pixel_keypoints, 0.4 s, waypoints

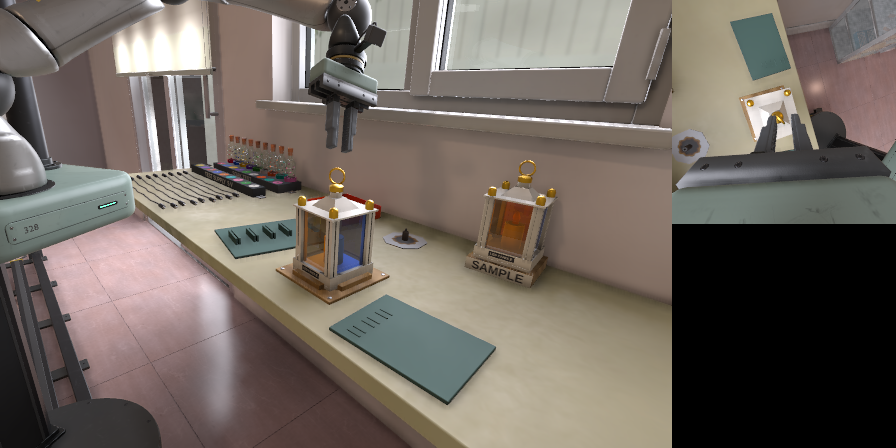R 6 -135 598, -8 99 -9, -82 -12 -56, 20. Base. Camera 1052, 5 -94 -33

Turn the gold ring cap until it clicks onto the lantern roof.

R506268444508383507495381489 B500500500
